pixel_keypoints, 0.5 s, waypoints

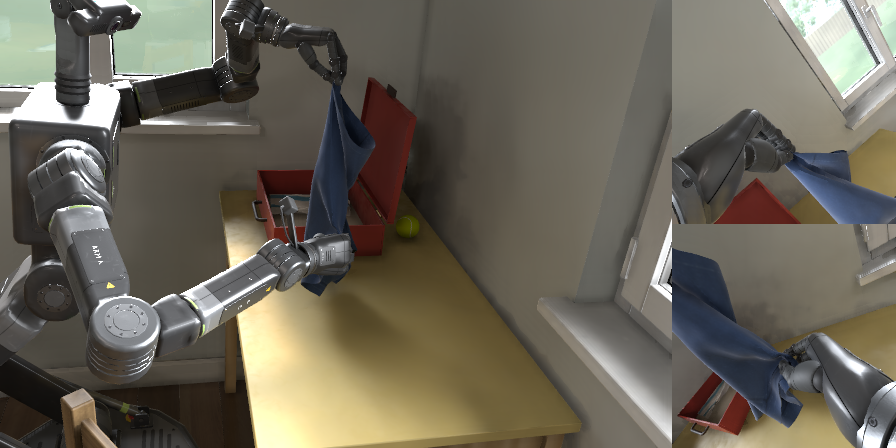R -19 33 1347, -12 -11 99, 99 -2 12, 0, tips 21 63 116, 20 86 129, 4 43 124, -13 69 122, -27 71 110. L 2 -289 1318, 49 81 33, -87 41 27, 0, tips 15 -42 124, 24 -48 125, 5 -48 126, -13 -47 122, -28 -49 109. Base. Camera 818, 8 -90 -43

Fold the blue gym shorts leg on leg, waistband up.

R505519458492526462502524462t497502499i500502499m500497498r500500500l500500500 L464203511488290505496283506t503475488i495514493m500508496r500499500l500500500
